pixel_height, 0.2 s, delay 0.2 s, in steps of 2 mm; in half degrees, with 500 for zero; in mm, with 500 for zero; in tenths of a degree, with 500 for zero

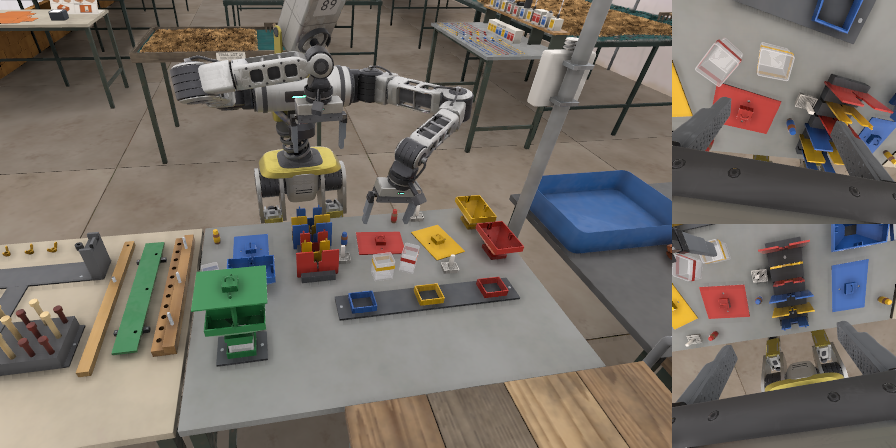R -32 479 949, 0 100 0, -97 0 -23, 110. L 154 653 868, -17 98 5, -96 -16 -23, 110. Base. Camera 1651, 2 61 79, 100 -3 0

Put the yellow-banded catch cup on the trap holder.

R318144586 L387222499495501483500
